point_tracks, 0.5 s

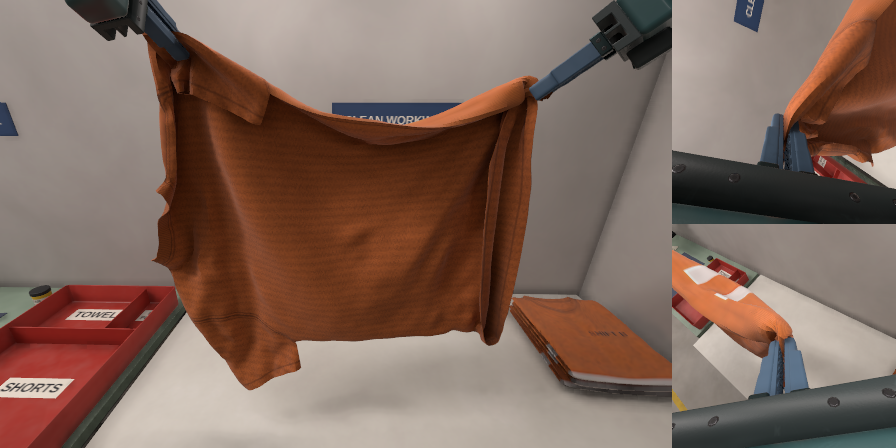R 280 -182 402, -54 41 74, 70 -26 66, 4. L -213 -239 401, 19 19 96, 4 98 -20, 4. Base. Head 3 22. Camera 1466, 0 -93 -37
0: (662.7, 2.8, 0.313)
1: (540.3, 87.4, 0.394)
2: (544.7, 88.0, 0.410)
10: (88.9, -51.4, 0.285)
11: (176.1, 52.7, 0.398)
12: (177.4, 37.4, 0.403)
base: (0.000, 0.000, 0.000)
head: (0.051, 0.380)

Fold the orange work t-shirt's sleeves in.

0: (735.6, 49.7, 0.254)
1: (573.9, 137.1, 0.336)
2: (577.4, 135.6, 0.351)
10: (21.8, -10.7, 0.228)
11: (146.1, 96.6, 0.341)
12: (148.0, 78.5, 0.346)
base: (0.000, 0.000, -0.001)
